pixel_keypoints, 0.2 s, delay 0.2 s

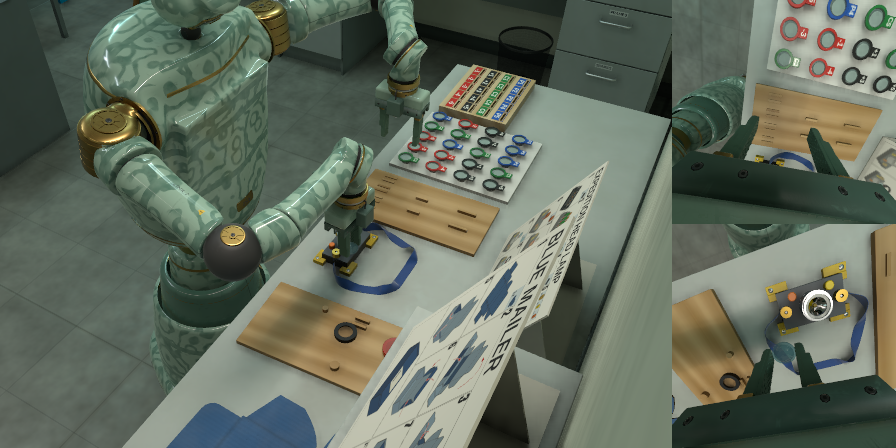R 29 42 1366, 2 74 68, 56 -57 61, 30. L 145 -202 1535, 1 73 68, 86 33 -38, 68. Base. Camera 1049, -2 -73 -68

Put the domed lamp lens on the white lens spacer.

R510432544506507543514490540 L565298500 B500500500
